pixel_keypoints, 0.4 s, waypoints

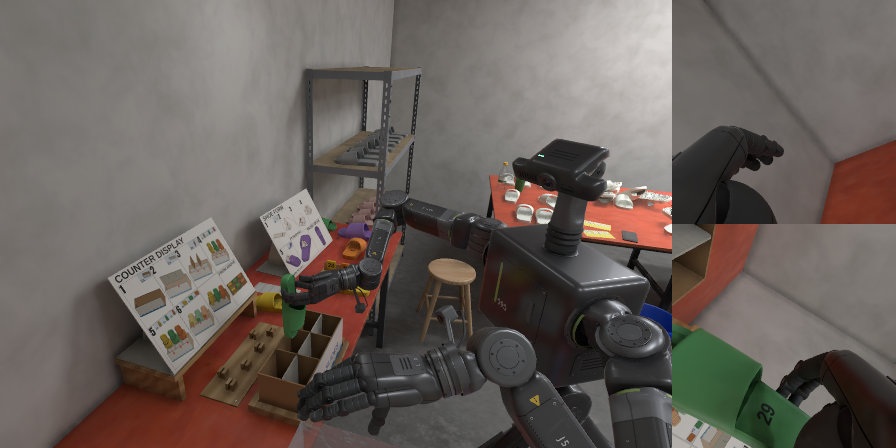R -125 180 1045, -94 -3 35, -35 31 -89, 43, tips 15 18 124, 23 76 125, 7 75 125, -10 43 56, -22 41 51. L 7 256 519, -58 77 27, 81 51 30, 96, tips 15 12 123, 21 -106 124, 4 -106 125, -13 -107 122, -28 -104 102. Base. Camera 867, 2 -92 -40

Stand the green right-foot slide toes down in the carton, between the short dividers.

R494611501456593486450607499t502527493i499487498m500486496r500500500l500500500 L559690500537801500469755500 B500500500
